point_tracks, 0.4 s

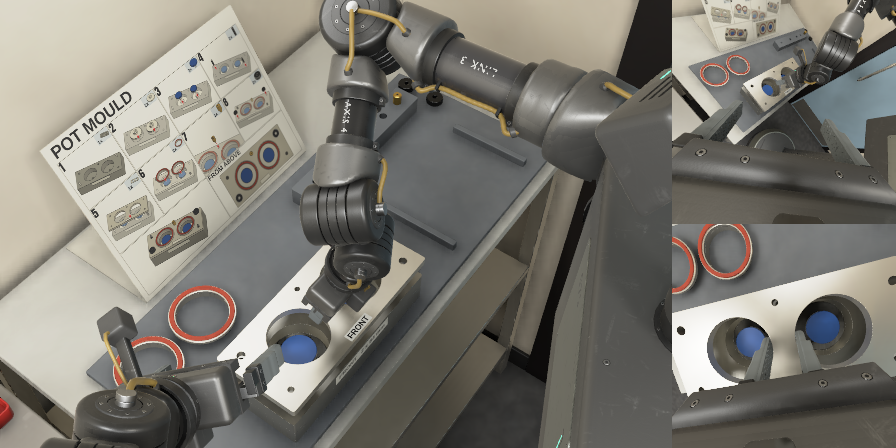R -14 118 1276, -24 45 86, 60 -63 50, 32. L -117 143 874, 24 -14 96, 94 -21 -26, 110. Base. Camera 2001, -1 -63 -78
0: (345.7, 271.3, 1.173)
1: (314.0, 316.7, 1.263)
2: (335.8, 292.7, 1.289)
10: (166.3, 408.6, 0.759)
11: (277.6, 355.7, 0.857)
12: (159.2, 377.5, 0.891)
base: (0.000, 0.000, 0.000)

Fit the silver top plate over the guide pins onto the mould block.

0: (345.6, 271.5, 1.172)
1: (315.8, 314.5, 1.265)
2: (333.5, 294.9, 1.286)
10: (166.4, 409.9, 0.758)
11: (277.8, 356.7, 0.856)
12: (159.2, 378.5, 0.890)
